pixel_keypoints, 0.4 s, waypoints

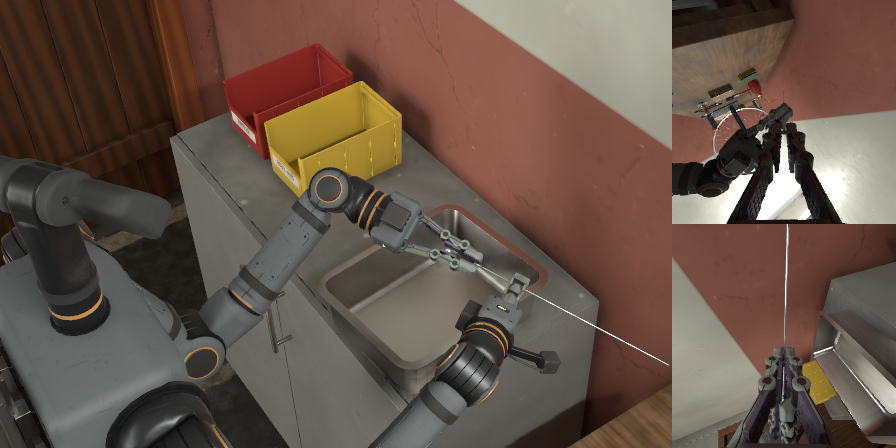R 263 91 1513, 42 -44 79, -27 77 57, 0. L 194 53 1531, 87 45 -21, 49 -86 17, 6. Camera 1382, -8 -73 -68

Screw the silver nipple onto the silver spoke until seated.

R654656500681584500676599500 L559497500633542491627562509
